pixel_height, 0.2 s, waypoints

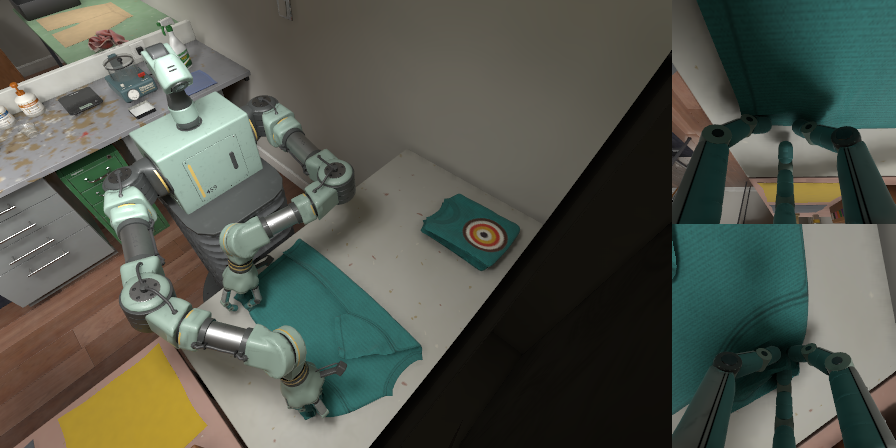R -97 885 170, 19 96 -20, -30 -14 -94, 11, tips 0 -13 145, 12 7 145, -11 7 145. L -315 883 429, -22 95 -22, 94 15 -30, 26, tips 0 19 146, 22 -12 145, -17 -8 146. Base. Camera 901, -4 78 62, 100 6 0

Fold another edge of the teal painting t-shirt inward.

R315404016500500500503t500498501i501501501m498501501 L240302015500500500505t500501501i500495502m499498500 B500500500
